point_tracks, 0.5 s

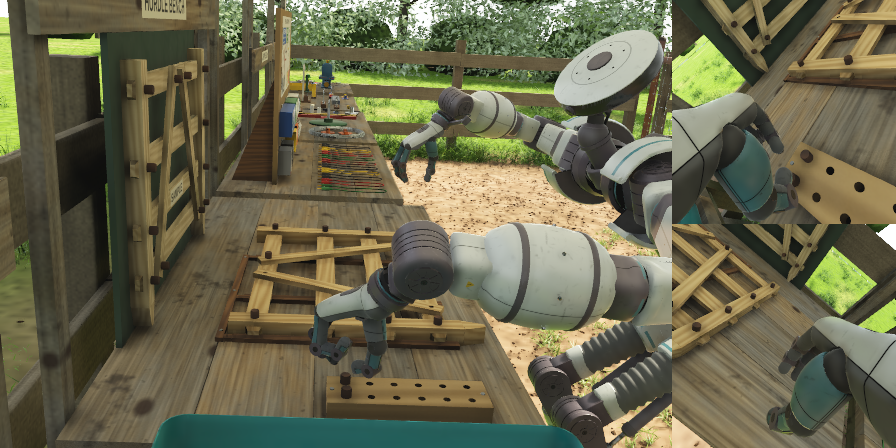R 246 -147 2013, -4 96 29, -98 2 -20, 52, tips 21 22 153, 30 94 155, 5 94 155. L 12 228 1027, -8 95 30, 84 23 -49, 11, tips 24 -36 133, 26 -81 135, 9 -54 92. Base. Camera 588, 5 -96 -29
0: (418.0, 136.4, 1.978)
1: (426.0, 175.1, 2.020)
2: (403.7, 175.2, 2.006)
3: (0.021, 0.022, 0.153)
4: (0.030, 0.094, 0.155)
5: (0.005, 0.094, 0.155)
10: (349.4, 298.4, 0.990)
11: (351.4, 371.7, 1.019)
12: (334.5, 365.0, 1.034)
13: (0.024, -0.036, 0.133)
14: (0.026, -0.081, 0.135)
15: (0.009, -0.054, 0.092)
base: (0.000, 0.000, 0.000)

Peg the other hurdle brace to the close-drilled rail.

0: (417.9, 136.6, 1.978)
1: (425.9, 175.3, 2.021)
2: (403.7, 175.4, 2.007)
5: (0.005, 0.094, 0.154)
10: (351.5, 301.7, 0.981)
11: (353.8, 375.8, 1.010)
12: (336.6, 369.1, 1.025)
13: (0.024, -0.035, 0.133)
